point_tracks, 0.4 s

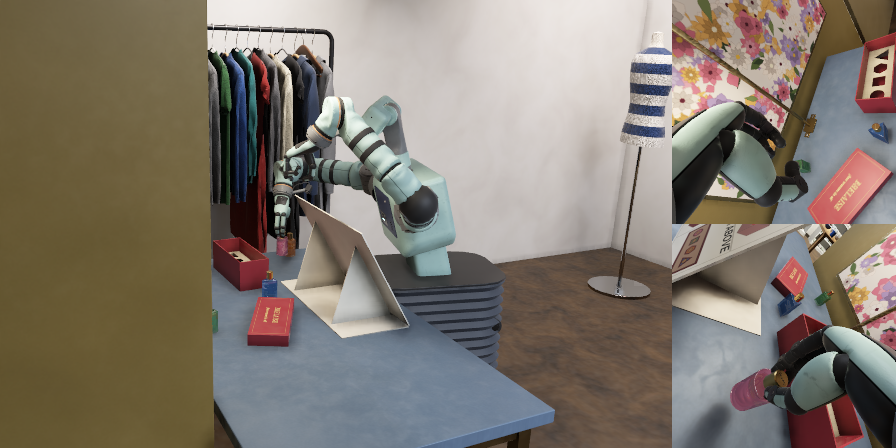R -169 27 2102, -4 96 27, -15 26 -95, 11, tips 12 28 104, 18 52 105, 4 50 104. L -95 -103 1656, -4 96 27, 99 8 -15, 11, tips 15 -23 90, 14 -56 92, 5 -36 62. Base. Camera 707, 3 -96 -27
0: (281.9, 194.3, 2.070)
1: (282.4, 230.2, 2.117)
2: (280.2, 232.9, 2.087)
3: (0.012, 0.028, 0.104)
4: (0.018, 0.052, 0.105)
5: (0.004, 0.050, 0.104)
10: (297.6, 132.9, 1.624)
11: (302.7, 181.7, 1.654)
12: (290.6, 180.9, 1.659)
13: (0.015, -0.023, 0.090)
14: (0.014, -0.056, 0.092)
15: (0.005, -0.036, 0.062)
base: (0.000, 0.000, 0.000)

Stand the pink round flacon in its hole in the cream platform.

0: (275.9, 181.1, 1.999)
1: (271.8, 219.3, 2.035)
2: (270.2, 220.5, 2.015)
3: (0.014, 0.038, 0.100)
4: (0.017, 0.043, 0.102)
5: (0.004, 0.049, 0.103)
10: (297.6, 133.0, 1.623)
11: (302.7, 181.8, 1.654)
12: (290.6, 181.0, 1.658)
13: (0.014, -0.023, 0.091)
